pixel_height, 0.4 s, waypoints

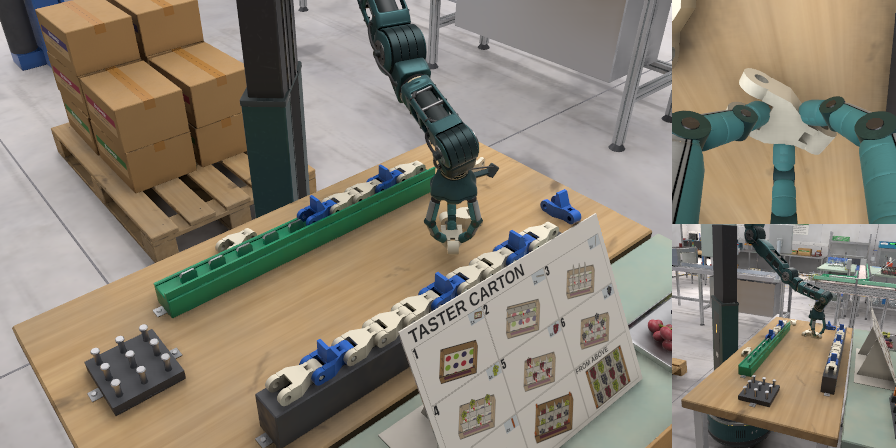R 208 859 1125, 3 100 -7, -9 -6 -99, 27, tips 0 -21 152, 19 11 152, -19 11 152. Base. Camera 921, -2 59 81, 100 4 0

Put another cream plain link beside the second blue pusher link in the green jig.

R419240058496449502485t500513494i484490491m516491492 B500500500
